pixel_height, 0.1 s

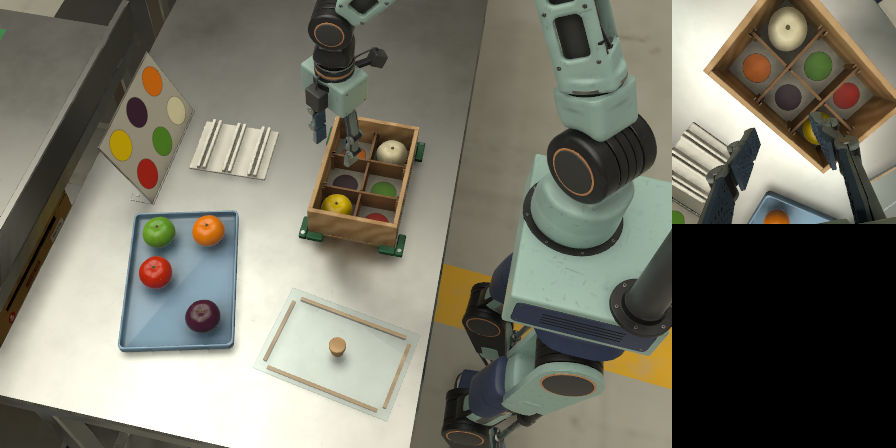R -1 1043 856, 0 100 -1, 71 -1 -70, 64. Base. Camera 1174, 0 84 55, 100 0 0

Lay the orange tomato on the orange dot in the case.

R307154129500488501500 B500500500
